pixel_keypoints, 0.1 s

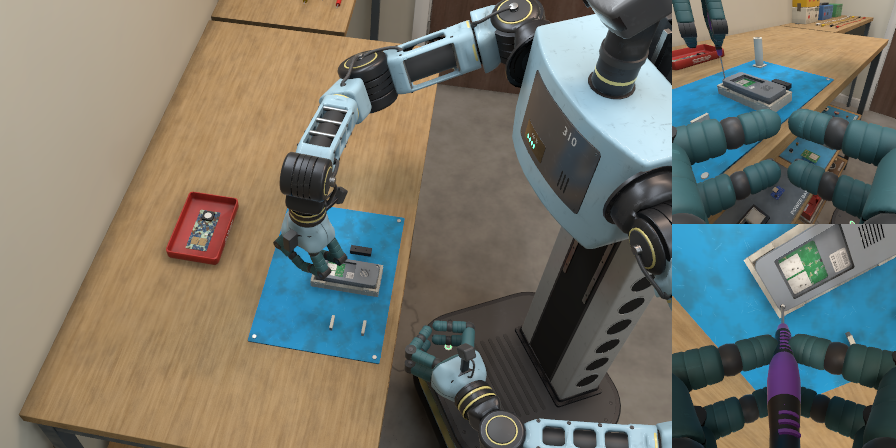R -46 69 1290, 0 64 77, 77 49 -40, 3, tips 18 -10 107, 19 9 107, -19 5 109, -19 -4 109. L 147 169 1213, -42 -64 65, 91 -33 26, 3, tips 19 10 109, 19 -10 109, -19 -10 109, -19 10 109. Base. Camera 1135, 0 -62 -79

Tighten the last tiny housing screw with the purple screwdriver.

R470491502468552502474562502t499510493i509485486m500482484r500518483 L628739500594650499584656501t500500499i500500500m500500500r500499500
